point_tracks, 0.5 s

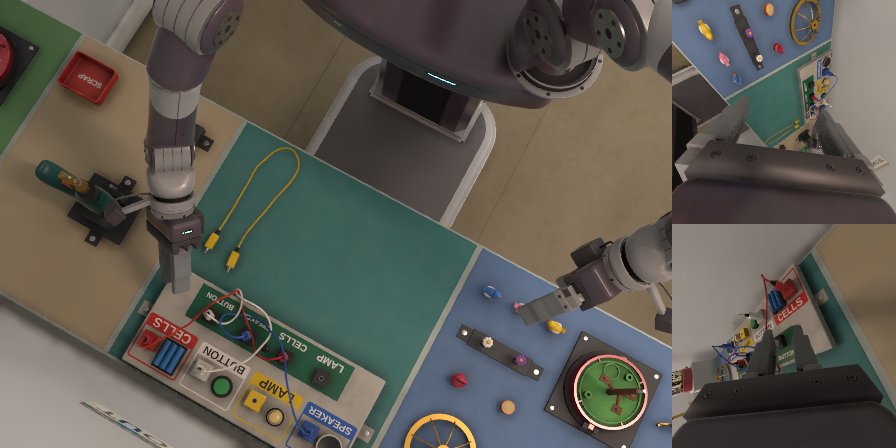R -256 89 1302, -5 89 46, -58 -40 71, 27. L 296 104 1132, -54 38 75, -68 33 -65, 94. Base. Camera 1385, 1 -21 -98
0: (171.6, 211.2, 1.248)
1: (181.4, 285.2, 1.286)
2: (168.3, 272.2, 1.319)
10: (617.2, 268.5, 1.042)
11: (526.6, 314.6, 1.095)
12: (568.5, 282.5, 1.169)
base: (0.000, 0.000, 0.000)

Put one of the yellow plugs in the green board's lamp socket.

0: (195.2, 191.3, 1.255)
1: (190.5, 265.5, 1.292)
2: (203.2, 250.7, 1.333)
10: (617.4, 268.3, 1.042)
11: (526.7, 314.4, 1.095)
12: (568.6, 282.4, 1.169)
